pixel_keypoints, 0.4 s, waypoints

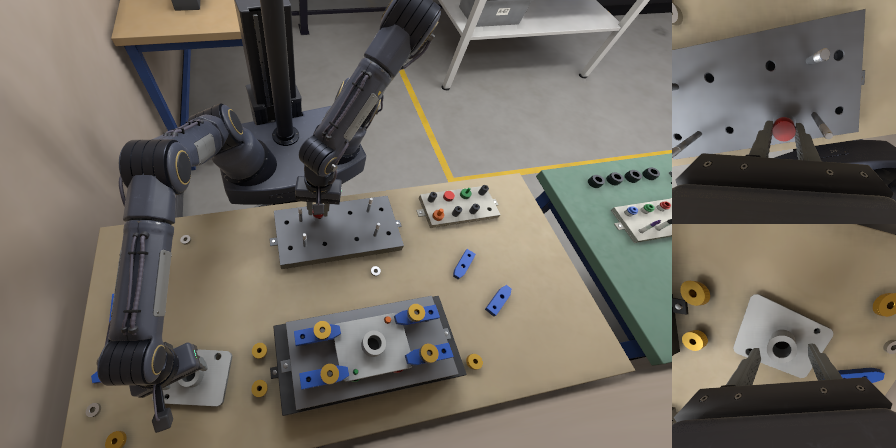R -318 315 688, -6 49 87, -89 37 -27, 68. L -49 -36 904, -6 50 87, -100 -9 -1, 31. Base. Camera 833, 6 -50 -87

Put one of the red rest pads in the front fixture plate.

R325712498 L483440501478479502486479501 B500500500
